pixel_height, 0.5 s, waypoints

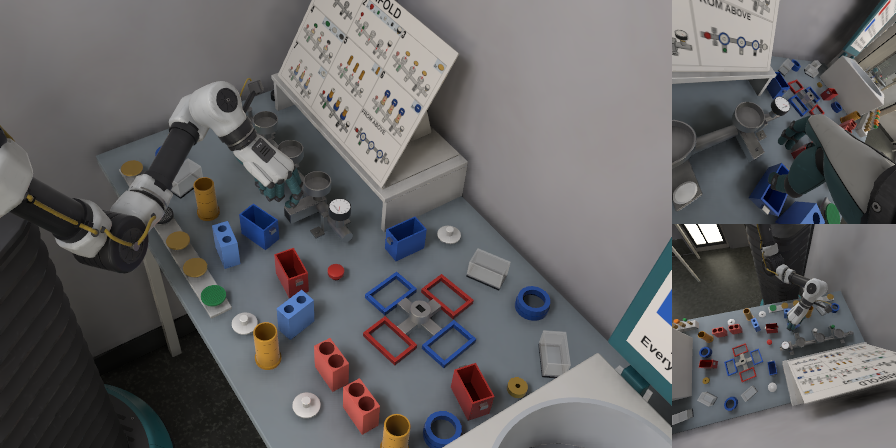R -111 1082 1054, 1 100 1, 88 0 -47, 44, tips 15 17 124, 24 76 126, 7 77 126, -10 40 66, -21 39 60. Base. Camera 1186, 0 74 67, 100 0 0

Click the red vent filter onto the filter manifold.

R331249079499465501500t500500500i500500499m500500500r500500500l500500500 B500500500
